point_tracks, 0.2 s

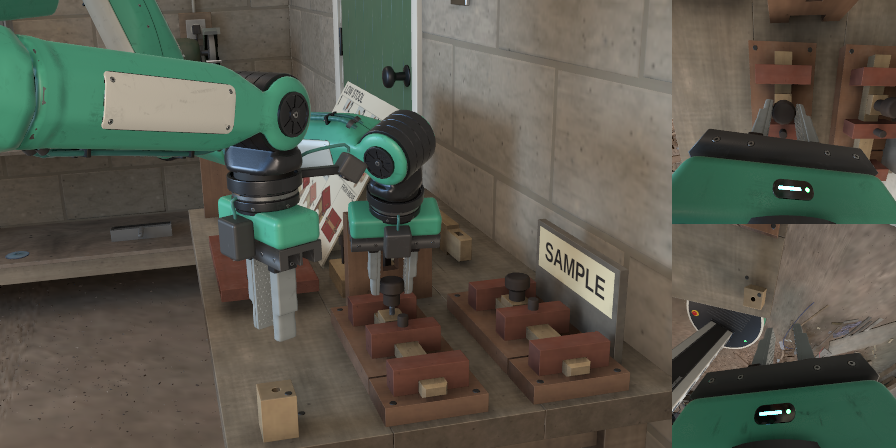R -61 96 797, 4 95 31, 60 22 -77, 28. L 73 78 1066, 1 80 59, 100 -5 5, 32. Base. Camera 495, -4 -95 -30
0: (265.2, 203.2, 0.760)
1: (260.6, 312.4, 0.815)
2: (286.5, 327.6, 0.779)
10: (393.5, 208.0, 0.994)
11: (410.0, 281.0, 1.067)
12: (370.8, 283.1, 1.065)
base: (0.000, 0.000, 0.000)

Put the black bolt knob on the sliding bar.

0: (265.1, 203.2, 0.760)
1: (260.5, 312.5, 0.815)
2: (286.4, 327.6, 0.778)
10: (393.7, 210.9, 1.000)
11: (398.1, 284.0, 1.072)
12: (383.1, 284.8, 1.070)
